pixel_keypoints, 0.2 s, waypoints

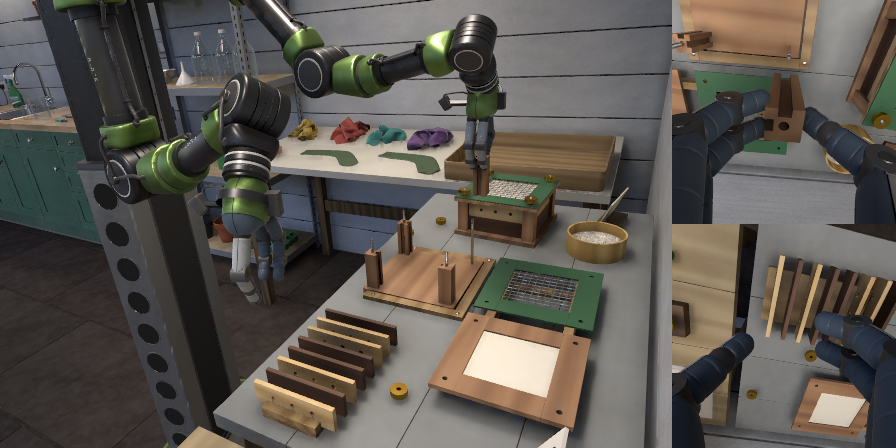R -102 79 676, 10 91 40, 23 -42 88, 45, tips 0 -31 145, 12 31 146, -12 31 146. L 292 -130 983, 9 92 38, 53 -36 77, 20, tips 0 19 145, 12 -18 146, -12 -18 146. Base. Camera 565, -10 -91 -40

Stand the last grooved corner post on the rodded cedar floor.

R412472506417612503435573508t500499500i500500500m500500500 L645318503645406497641411509t500479491i500520492m500520491 B500500500
